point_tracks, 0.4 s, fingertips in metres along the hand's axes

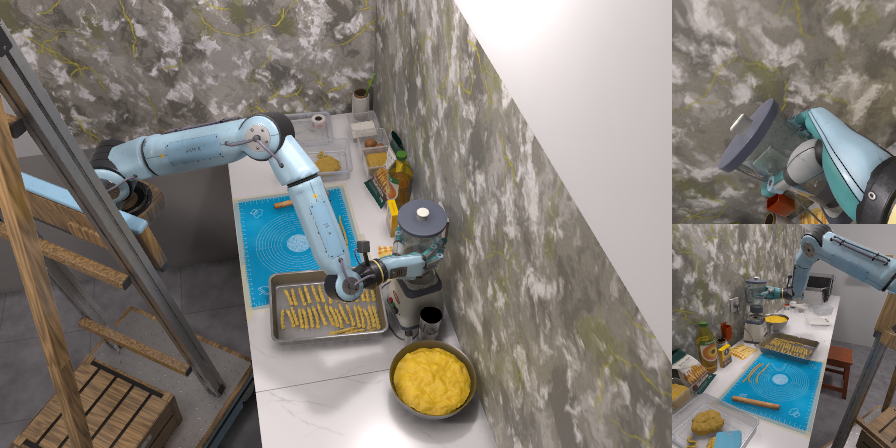R 204 33 1678, 40 -61 68, 92 28 -28, 91, tips 14 -8 124, 20 103 125, 4 95 126, -13 94 122, -28 94 107. Camera 1547, -1 -68 -73
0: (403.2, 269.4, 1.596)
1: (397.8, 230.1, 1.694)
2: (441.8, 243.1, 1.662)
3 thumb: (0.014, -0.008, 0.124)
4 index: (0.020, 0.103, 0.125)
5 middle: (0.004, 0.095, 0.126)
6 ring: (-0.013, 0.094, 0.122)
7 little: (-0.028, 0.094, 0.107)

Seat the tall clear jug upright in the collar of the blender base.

0: (409.6, 268.5, 1.600)
1: (403.4, 230.2, 1.695)
2: (442.1, 239.7, 1.672)
3 thumb: (0.017, 0.023, 0.127)
4 index: (0.020, 0.090, 0.128)
5 middle: (0.005, 0.083, 0.125)
6 ring: (-0.012, 0.092, 0.122)
7 little: (-0.028, 0.095, 0.108)
